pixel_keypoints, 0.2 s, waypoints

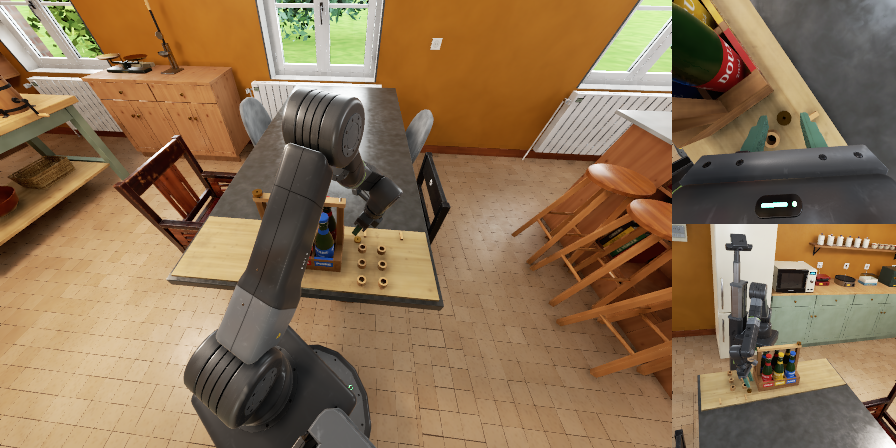R 89 15 862, -28 47 83, 58 -61 54, 46. Base. Head -49 48. Camera 745, 0 -67 -74

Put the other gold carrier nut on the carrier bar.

R534490526517520524526505523 B500500500 E501500
